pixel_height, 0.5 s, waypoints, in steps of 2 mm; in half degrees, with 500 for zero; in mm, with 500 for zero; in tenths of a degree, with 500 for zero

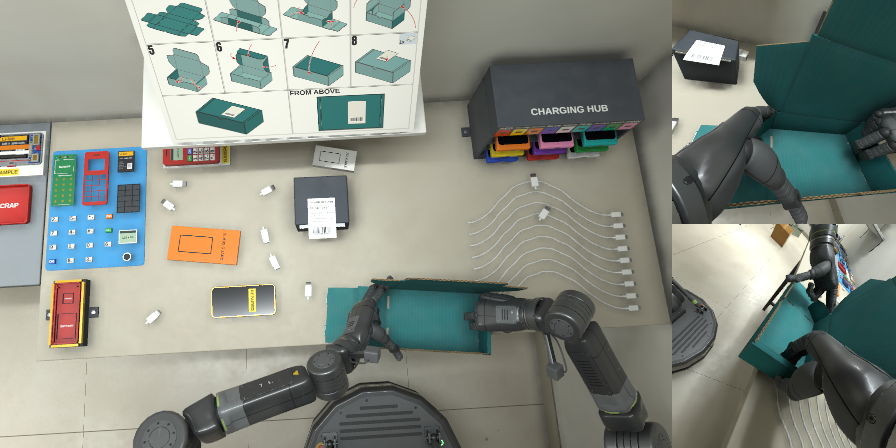R 322 1131 37, 4 100 3, -100 4 4, 6, tips 14 37 123, 23 58 123, 6 58 123, -11 44 55, -22 42 51. L 129 1114 44, 77 63 3, 14 -13 -98, 96, tips 11 34 110, 24 -129 112, 4 -124 122, -9 -33 67, -20 -34 63. Base. Camera 1984, 0 98 22, 100 0 0

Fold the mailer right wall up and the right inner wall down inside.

R483322415496501500494t503513496i500500500m499500500r500499501l501500500 L396317432501501500499t492494502i501501500m500501501r500500500l501500500 B500500500
